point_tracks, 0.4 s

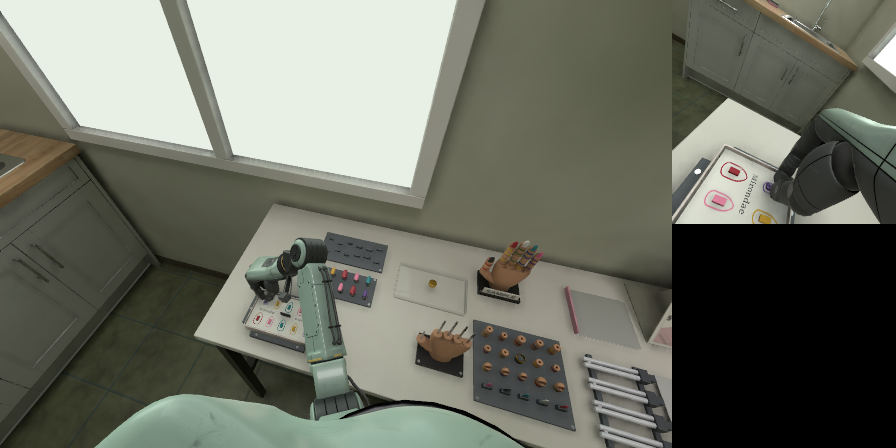R -204 206 879, -9 72 69, -92 -32 22, 0, tips 20 47 148, 22 65 151, 8 53 90, -13 48 80. Base. Head 41 49. Camera 847, 0 -66 -75
0: (261.1, 268.8, 0.796)
1: (267.4, 295.8, 0.877)
2: (261.4, 293.2, 0.881)
3: (0.020, 0.047, 0.148)
4: (0.022, 0.065, 0.151)
5: (0.008, 0.053, 0.090)
6: (-0.013, 0.048, 0.080)
base: (0.000, 0.000, 0.000)
head: (0.719, 0.848)

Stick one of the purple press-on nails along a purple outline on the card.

0: (261.5, 270.1, 0.801)
1: (267.7, 296.8, 0.882)
2: (261.7, 294.2, 0.886)
3: (0.021, 0.055, 0.146)
4: (0.024, 0.054, 0.147)
5: (0.008, 0.052, 0.086)
6: (-0.013, 0.048, 0.076)
head: (0.717, 0.849)
